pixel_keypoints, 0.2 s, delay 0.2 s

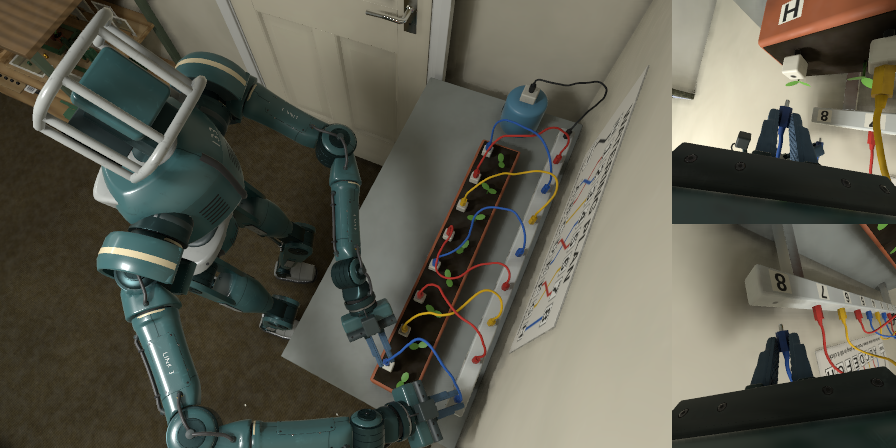R 238 355 928, 88 -9 47, -30 -86 40, 14. L 108 297 1020, 39 91 13, 92 -39 1, 14. Base. Camera 2026, -13 -38 -92

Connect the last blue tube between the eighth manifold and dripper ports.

R573787502623768503619753496 L528627502552697499544702499 B500500500
